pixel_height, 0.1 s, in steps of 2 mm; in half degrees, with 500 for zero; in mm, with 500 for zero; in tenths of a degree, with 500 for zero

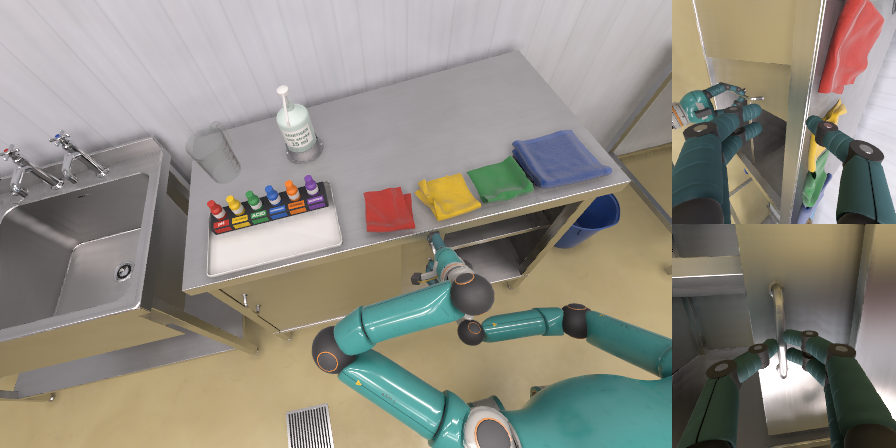R 146 1033 430, -27 10 96, -96 -1 -28, 5, tips 0 -14 146, 12 7 145, -12 9 145. L 109 751 346, -12 71 69, -13 -70 70, 49, tips 0 34 145, 12 -33 147, -12 -33 147. Base. Camera 1665, -15 85 51, 98 18 0

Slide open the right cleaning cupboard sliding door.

R431265317500499500495t500520491i500490495m500490496 L433251457500500500501t500500500i500500500m500499500 B500500500
